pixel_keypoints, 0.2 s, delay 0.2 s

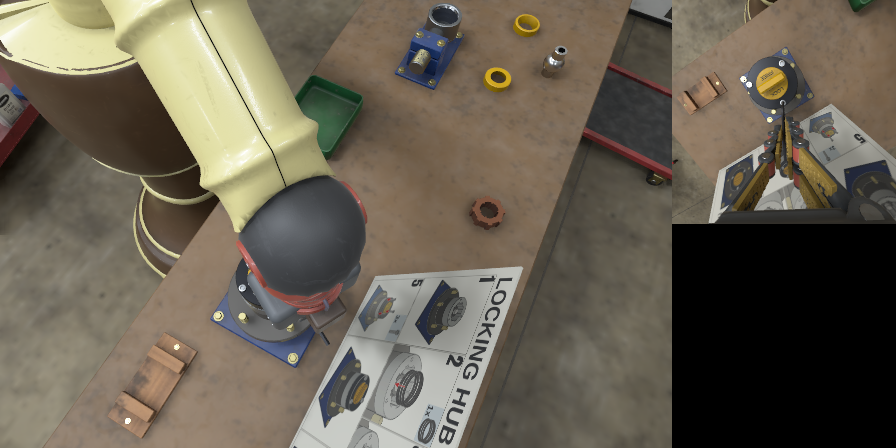R -37 103 552, -5 35 93, 84 -49 23, 4. Camera 726, 1 -40 -91

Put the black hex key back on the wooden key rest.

R459565499459620493474608491
